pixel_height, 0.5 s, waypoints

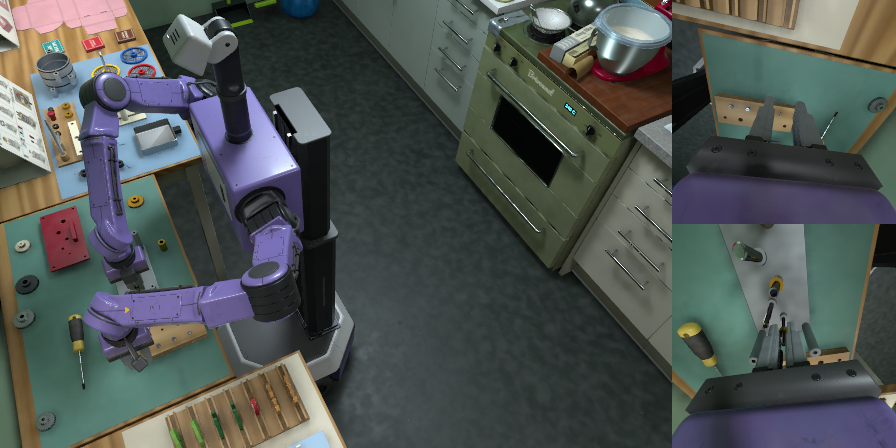R -503 1234 751, 0 100 0, 90 0 44, 11. L -429 1169 521, 1 100 0, -90 0 -44, 29. Base. Camera 1309, 1 79 61, 100 -1 0

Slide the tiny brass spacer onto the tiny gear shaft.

R140293033500500500489 L138358140 B500500500
